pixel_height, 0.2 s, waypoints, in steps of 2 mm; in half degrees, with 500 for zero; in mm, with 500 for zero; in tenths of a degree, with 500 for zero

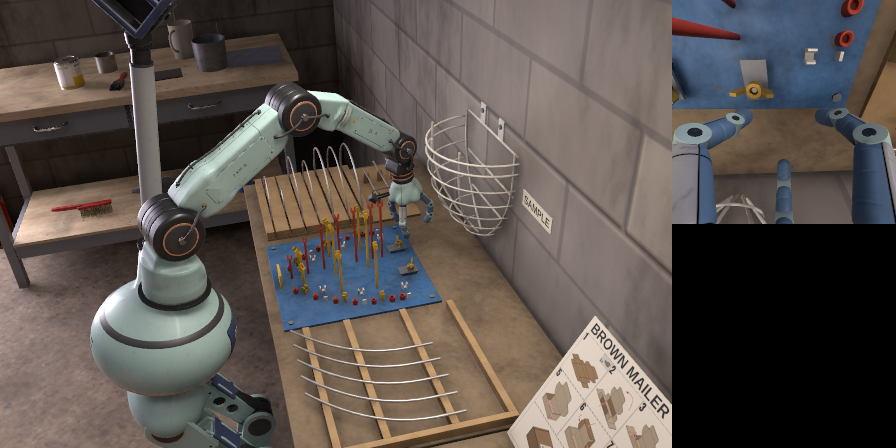R 137 1002 1598, 12 99 7, 29 -10 95, 80, tips 0 -48 147, 42 24 147, -42 24 146. Base. Camera 1871, -4 53 85, 100 7 0

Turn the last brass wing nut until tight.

R409225429503501500501t500500500i500500500m500500500 B500500500
